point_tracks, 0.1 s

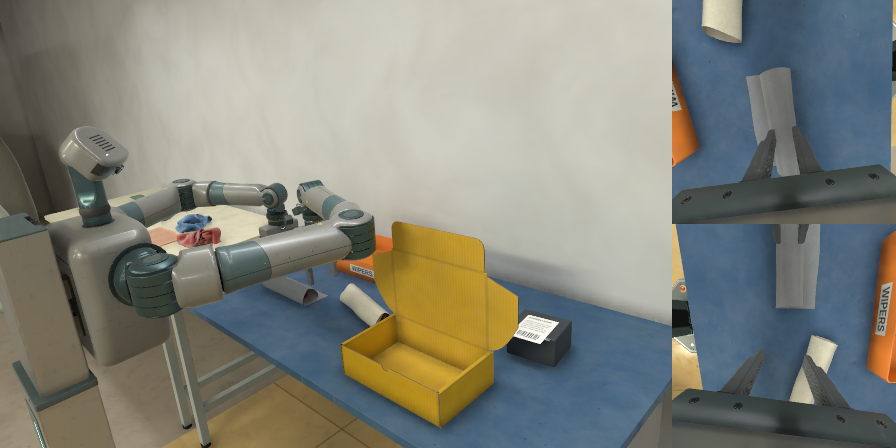R -41 157 1552, 11 94 31, 84 -25 48, 70. L -170 153 1730, 11 94 31, -75 29 -60, 30. Base. Camera 751, -11 -95 -31
0: (316.5, 237.9, 1.515)
1: (308.3, 279.6, 1.531)
2: (333.9, 270.6, 1.574)
10: (279.2, 235.0, 1.693)
11: (278.3, 271.0, 1.715)
12: (290.4, 265.9, 1.745)
base: (0.000, 0.000, 0.000)

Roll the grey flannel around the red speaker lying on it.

0: (316.6, 237.9, 1.515)
1: (308.4, 279.7, 1.531)
2: (333.9, 270.6, 1.574)
10: (277.4, 235.9, 1.689)
11: (276.3, 271.9, 1.710)
12: (288.5, 266.9, 1.741)
